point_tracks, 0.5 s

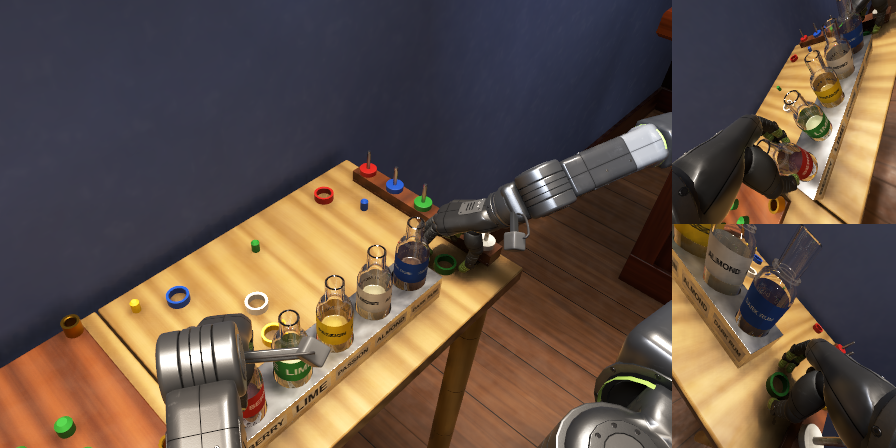R 188 61 1035, -9 70 71, -92 -33 21, 49, tips 15 15 124, 24 79 125, 6 79 125, -10 40 66, -21 39 60. L -118 193 750, 0 72 69, 13 69 -72, 44, tips 14 -16 124, 24 -75 126, 6 -75 126, -10 -43 56, -22 -42 51. Base. Camera 775, 0 -73 -69
0: (461.0, 208.4, 0.950)
1: (463.9, 265.5, 1.028)
2: (425.6, 251.8, 1.042)
3: (0.015, 0.015, 0.124)
4: (0.024, 0.079, 0.125)
5: (0.006, 0.079, 0.125)
6: (-0.010, 0.040, 0.066)
7: (-0.021, 0.039, 0.060)
10: (228.6, 319.3, 0.667)
11: (240.5, 401.3, 0.727)
12: (239.8, 356.6, 0.773)
13: (0.014, -0.016, 0.124)
14: (0.024, -0.075, 0.126)
15: (0.006, -0.075, 0.126)
16: (-0.010, -0.043, 0.056)
17: (-0.022, -0.042, 0.051)
base: (0.000, 0.000, 0.000)

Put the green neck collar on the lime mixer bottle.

0: (461.0, 209.3, 0.952)
1: (463.9, 266.3, 1.029)
2: (425.4, 252.5, 1.044)
3: (0.014, 0.015, 0.124)
4: (0.024, 0.078, 0.126)
6: (-0.010, 0.041, 0.066)
10: (229.2, 321.1, 0.668)
11: (240.9, 397.5, 0.734)
12: (240.3, 362.9, 0.769)
13: (0.017, -0.040, 0.119)
14: (0.023, -0.063, 0.123)
15: (0.006, -0.063, 0.122)
16: (-0.011, -0.042, 0.056)
17: (-0.021, -0.042, 0.051)
